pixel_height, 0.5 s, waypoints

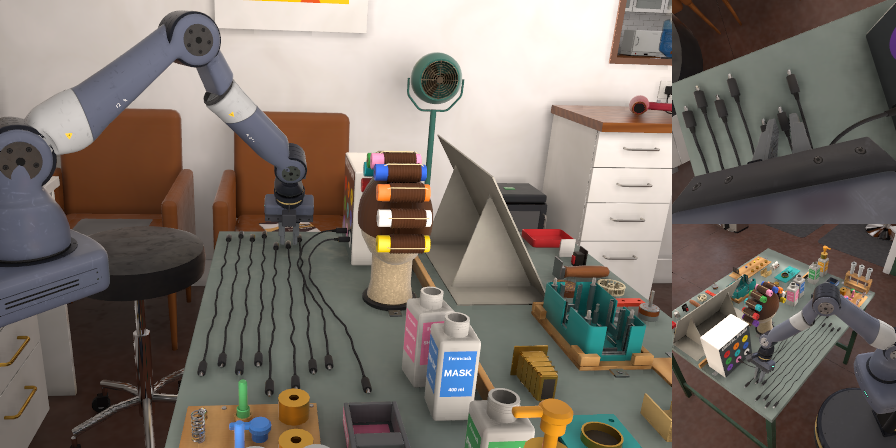R -95 519 1404, -3 92 39, 100 0 7, 19. Base. Camera 545, 1 32 95, 100 -4 0

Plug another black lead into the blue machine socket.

R288241016500497500500 B500500500
